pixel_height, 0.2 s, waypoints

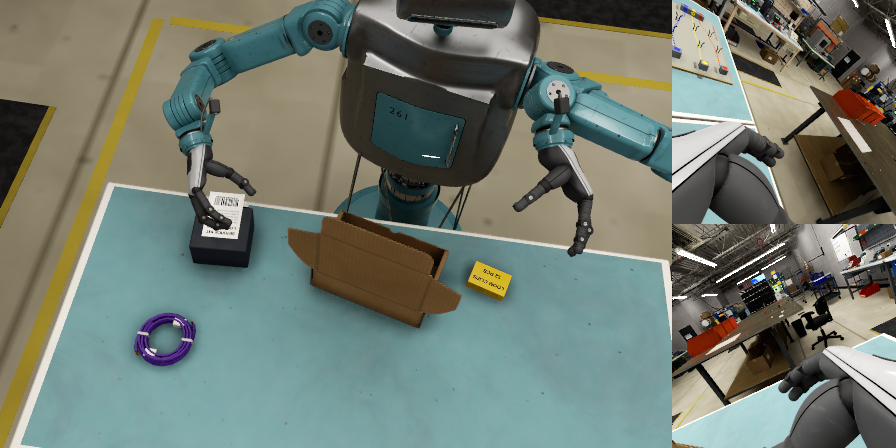R -131 1139 736, 81 36 -46, -50 1 -87, 67, tips 15 6 124, 21 87 125, 4 89 125. L 390 946 589, -53 22 -82, -83 -35 44, 96, tips 15 12 123, 21 -106 124, 4 -106 125. Base. Camera 1365, 4 85 52, 100 -5 0

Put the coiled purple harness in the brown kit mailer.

R219225200510516508478t500514500i500488500m500488500 L548225419500500500500 B500500500
